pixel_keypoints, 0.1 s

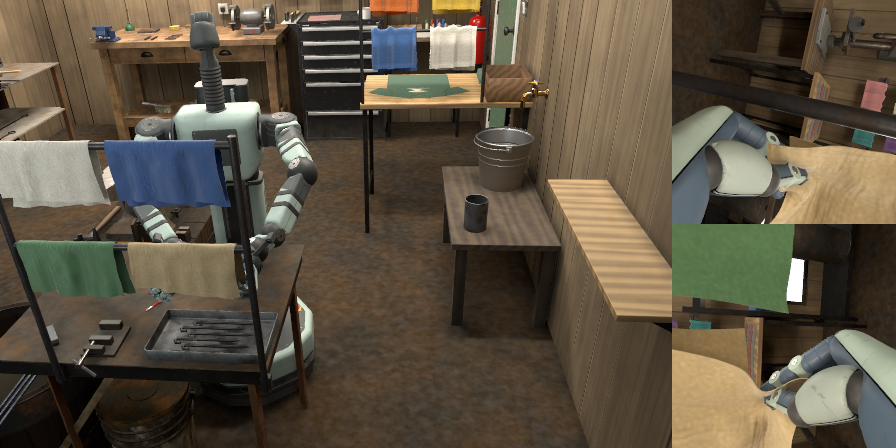R -407 151 1374, 37 -3 -93, -52 82 -23, 0, tips 11 39 103, 18 41 105, 3 39 106, -11 38 102. L -238 140 1352, -39 -8 -92, -35 -91 23, 0, tips 13 -36 105, 18 -42 105, 3 -39 106, -11 -39 102. Base. Camera 1724, -4 -88 -47

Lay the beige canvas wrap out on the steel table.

Rt508534476i496477486m502487492r500500500 L424586500t506459471i496525485m502514491r500500500
